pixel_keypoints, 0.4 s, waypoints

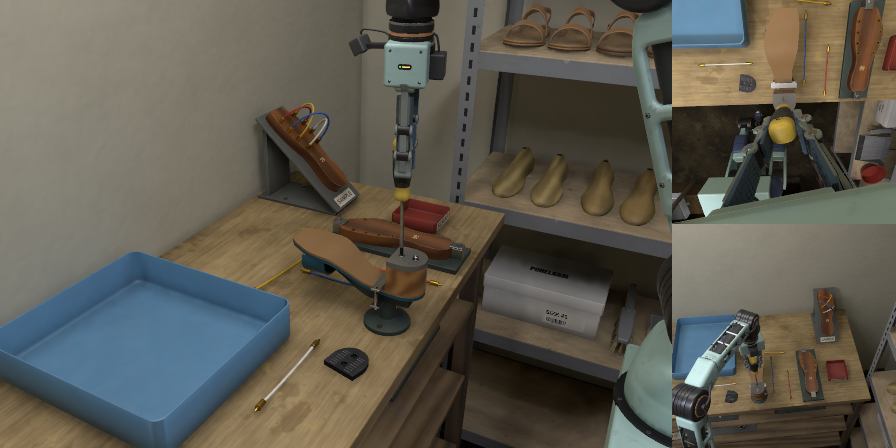R 107 -100 961, 1 89 45, 25 -44 86, 31. Base. Camera 657, 0 -89 -45

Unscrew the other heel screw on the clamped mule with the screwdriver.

R571290502566412506570398498
